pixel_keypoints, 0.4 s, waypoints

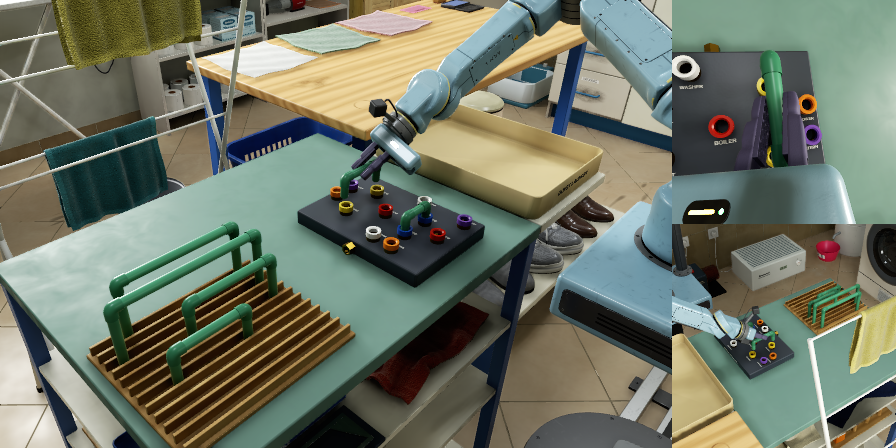R 45 -107 1084, -71 70 -3, -67 -66 34, 13. Camera 612, 0 -84 -54

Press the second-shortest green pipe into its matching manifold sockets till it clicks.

R569348508528420510521409506
